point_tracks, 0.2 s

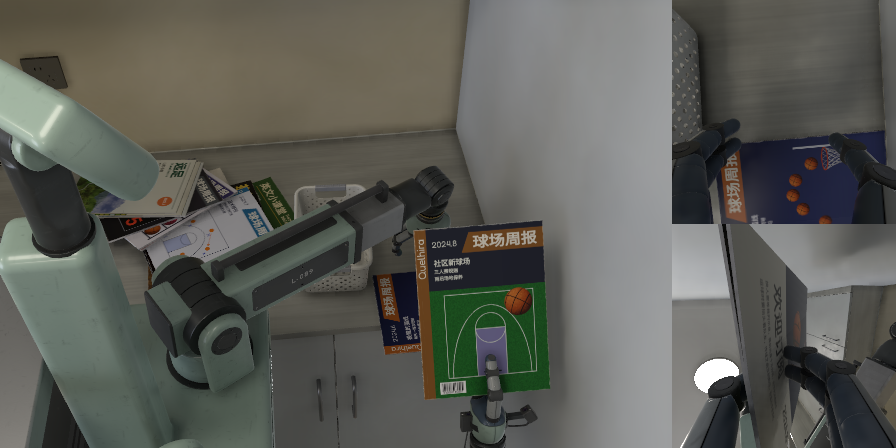R 246 219 1273, -6 -92 -40, -7 -39 92, 0, tips 0 -8 145, 12 7 146, -12 7 146. L 191 49 1706, 3 49 87, 100 2 -4, 97, tips 0 58 146, 12 -55 147, -12 -55 147. Camera 1341, -2 -69 -73
0: (487.0, 420.3, 1.321)
1: (489.9, 362.7, 1.264)
2: (486.8, 355.8, 1.282)
3: (0.000, -0.008, 0.145)
4: (0.012, 0.007, 0.146)
5: (-0.012, 0.007, 0.146)
10: (427.5, 218.1, 1.602)
11: (450.7, 246.3, 1.703)
12: (396.3, 245.2, 1.709)
13: (0.000, 0.058, 0.146)
14: (0.012, -0.055, 0.147)
15: (-0.012, -0.055, 0.147)

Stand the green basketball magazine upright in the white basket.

0: (487.0, 420.1, 1.321)
1: (490.0, 362.6, 1.263)
2: (486.9, 355.7, 1.282)
3: (0.000, 0.018, 0.128)
4: (0.012, -0.008, 0.139)
5: (-0.012, -0.008, 0.139)
10: (429.3, 197.3, 1.550)
11: (455.4, 232.5, 1.639)
12: (406.5, 227.0, 1.661)
13: (0.000, 0.053, 0.146)
14: (0.012, -0.045, 0.147)
15: (-0.012, -0.043, 0.147)
